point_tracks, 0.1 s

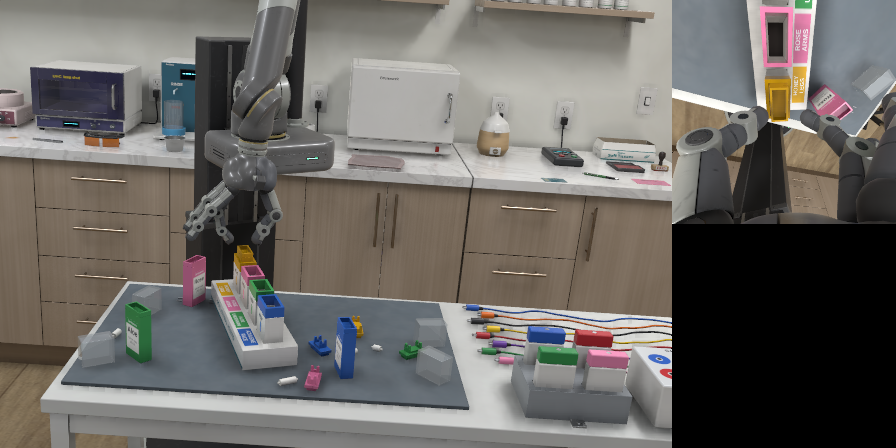R -196 22 1630, -14 95 27, -95 -5 -30, 37, tips 0 -31 175, 30 112 166, 0 30 178, -30 112 166. Base. Camera 697, 6 -95 -30
0: (248.4, 178.5, 1.598)
1: (255.7, 233.8, 1.639)
2: (229.1, 232.6, 1.622)
3: (0.000, -0.031, 0.175)
4: (0.030, 0.112, 0.166)
5: (0.000, 0.030, 0.178)
6: (-0.030, 0.112, 0.166)
base: (0.000, 0.000, 0.000)

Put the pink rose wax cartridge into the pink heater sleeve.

0: (237.1, 170.5, 1.590)
1: (245.6, 226.8, 1.629)
2: (217.9, 224.3, 1.620)
4: (0.030, 0.123, 0.158)
6: (-0.030, 0.123, 0.158)
